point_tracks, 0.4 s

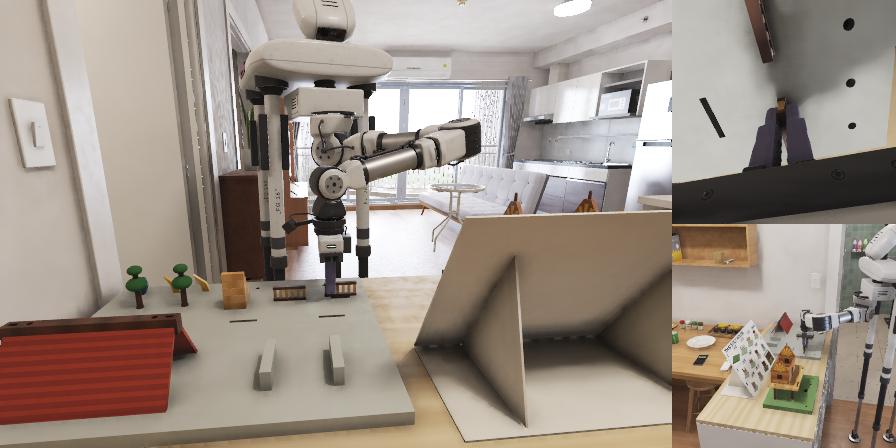R -12 134 722, 1 97 24, -9 -23 97, 7. Base. Camera 344, -1 -97 -23
0: (328.3, 231.2, 0.694)
1: (329.8, 287.3, 0.709)
2: (328.9, 282.1, 0.735)
base: (0.000, 0.000, 0.000)

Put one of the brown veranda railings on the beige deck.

0: (335.7, 199.5, 0.684)
1: (336.9, 256.5, 0.703)
2: (336.0, 253.4, 0.723)
